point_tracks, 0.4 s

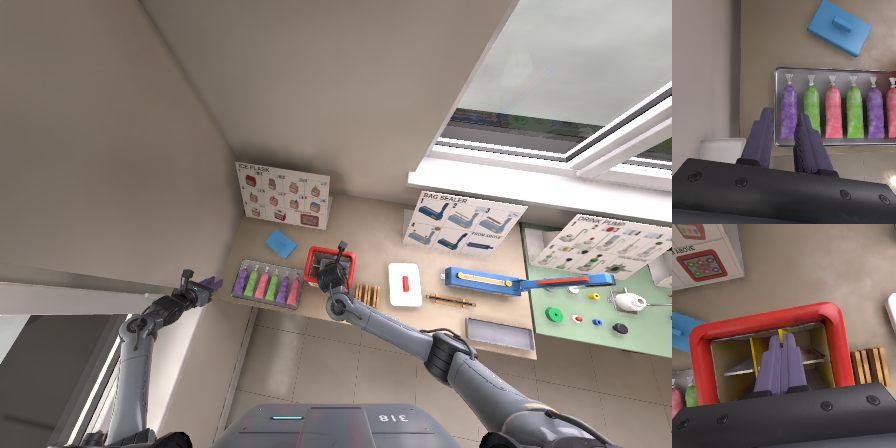R 4 140 857, 8 -9 99, 98 16 -7, 2. L -469 226 872, 18 -15 97, 94 32 -12, 26. Base. Head 0 69. Camera 1074, 0 -36 -93
0: (333.1, 268.8, 0.738)
1: (333.1, 259.0, 0.858)
2: (338.8, 260.0, 0.856)
10: (189.7, 295.6, 0.756)
11: (219.8, 283.2, 0.869)
12: (209.5, 279.1, 0.875)
base: (0.000, 0.000, 0.000)
head: (0.001, 1.199)

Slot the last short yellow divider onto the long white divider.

0: (333.3, 271.7, 0.786)
1: (333.4, 262.1, 0.905)
2: (338.3, 262.9, 0.904)
10: (189.7, 295.6, 0.756)
11: (219.8, 283.1, 0.869)
12: (209.5, 279.1, 0.875)
